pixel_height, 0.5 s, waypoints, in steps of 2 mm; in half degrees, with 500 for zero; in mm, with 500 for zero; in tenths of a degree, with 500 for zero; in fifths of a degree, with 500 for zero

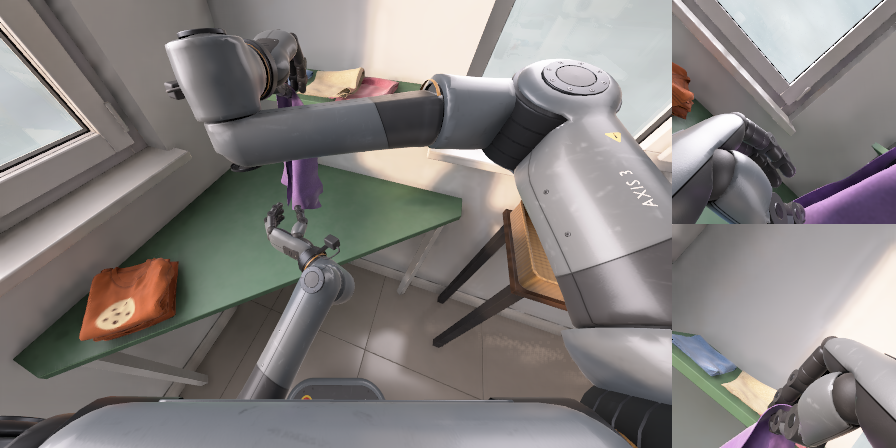R -93 162 471, 16 76 63, 17 -65 74, 0, tips 16 39 124, 24 51 125, 6 53 126, -13 48 121. L -117 405 379, -5 3 100, 100 4 5, 26, tips 17 -26 124, 25 -68 125, 6 -68 124, -14 -68 121. Base. Head 0 50. Camera 1398, 0 77 64, 100 0 0

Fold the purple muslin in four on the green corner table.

R286086618500500500500t504531486i498481491m500488494r500500500 L288209496500500500501t500500500i500499500m500500500r500500500 B500500500
